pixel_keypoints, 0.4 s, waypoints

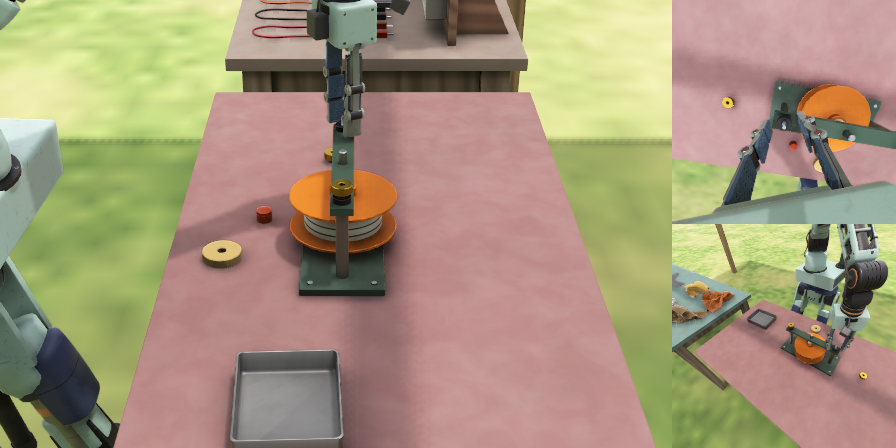R 11 -161 1576, 0 86 51, 42 46 -78, 46. Base. Camera 805, -1 -86 -50

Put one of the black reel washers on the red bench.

R507222500503332490510342510 B500500500
